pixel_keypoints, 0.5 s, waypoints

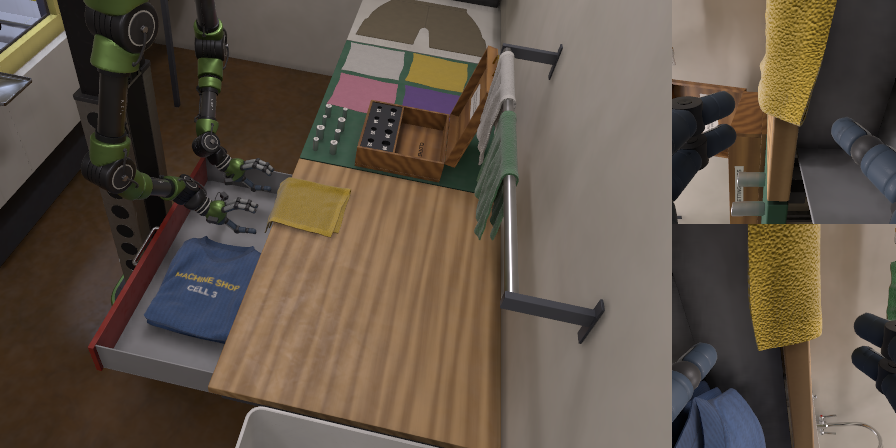R -269 -14 1847, 98 20 -3, 12 -69 -71, 88, tips 0 -53 146, 12 52 147, -12 52 147. L -232 -151 1960, 95 29 -7, -16 68 72, 61, tips 0 40 145, 12 -39 146, -12 -38 146. Base. Camera 2128, 9 -70 -71

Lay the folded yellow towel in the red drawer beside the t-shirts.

R399488499434517500436479497t500500500i500500500m500500500 L412422499444451500447422496t500500500i500500500m500500500 B500500500
